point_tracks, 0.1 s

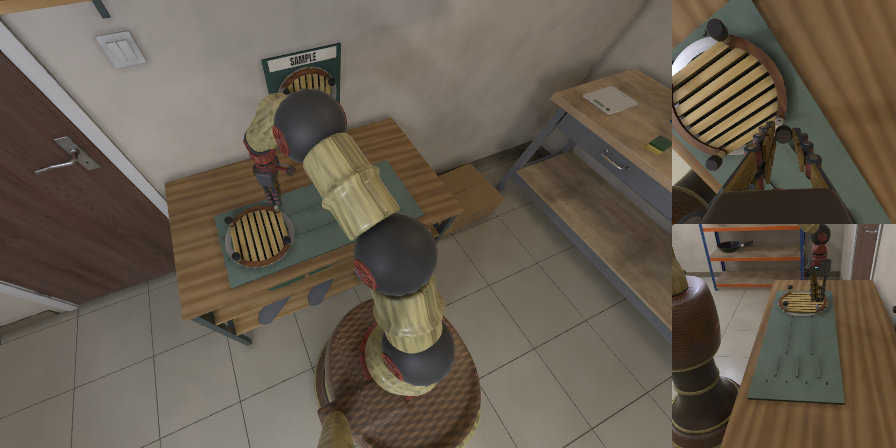R -221 -100 1022, -1 50 87, 16 -85 50, 27. Camera 938, 0 -51 -86
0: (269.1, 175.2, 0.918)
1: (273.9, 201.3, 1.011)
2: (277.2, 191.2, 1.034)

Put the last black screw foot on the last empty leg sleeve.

0: (266.1, 175.9, 0.917)
1: (272.0, 201.5, 1.010)
2: (273.2, 192.5, 1.030)
